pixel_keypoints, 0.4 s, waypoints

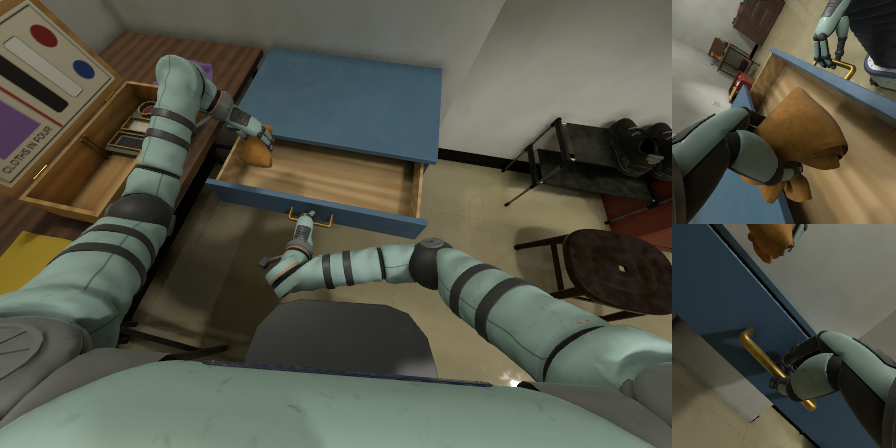R -75 2 636, 11 -6 99, 18 -98 -8, 2, tips 14 38 103, 19 52 106, 4 53 105. L -203 -212 608, 5 25 97, -98 -20 10, 16, tips 13 -27 104, 18 -65 106, 3 -47 106. Base. Head 4 55. Camera 1286, -1 -40 -91

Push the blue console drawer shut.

R460506490471504491473497492t502518491i498481492m500488494 L419374628430409604438411606t500499500i500500500m500501500 B500500500
